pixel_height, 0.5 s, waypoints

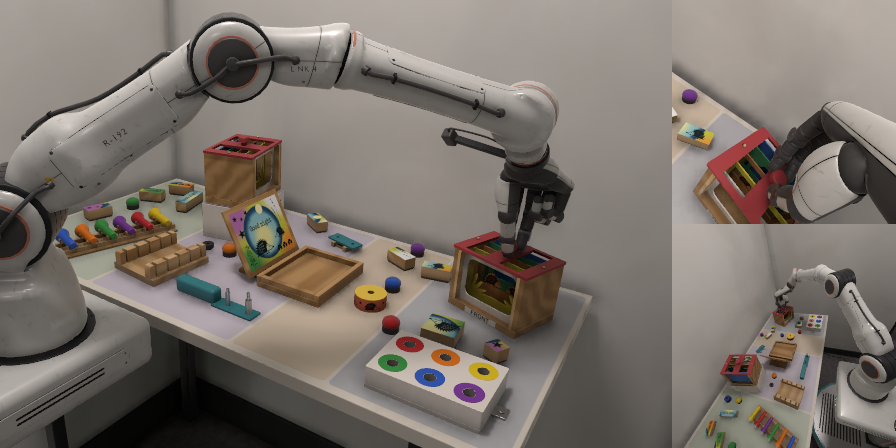R 333 437 995, 2 100 3, 53 -3 85, 13, tips 21 48 177, 34 83 179, 9 81 178, -14 61 80, -31 59 72. Base. Camera 581, 2 39 92, 100 -5 0

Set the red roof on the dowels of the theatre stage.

R511241143500500500520t500489500i499511499m500514500r500500505l500498505 B500500500
